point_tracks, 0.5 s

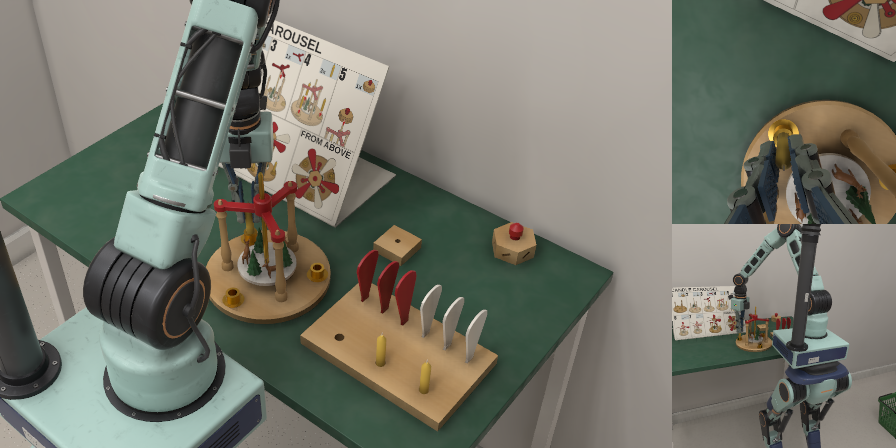R -148 -25 1490, 0 74 67, 100 -1 1, 13. Base. Camera 1061, 0 -75 -67
0: (242.5, 152.2, 1.409)
1: (238.0, 208.6, 1.490)
2: (257.3, 208.4, 1.490)
base: (0.000, 0.000, 0.000)

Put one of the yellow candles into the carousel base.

0: (242.5, 154.3, 1.412)
1: (234.2, 210.5, 1.493)
2: (261.3, 210.2, 1.493)
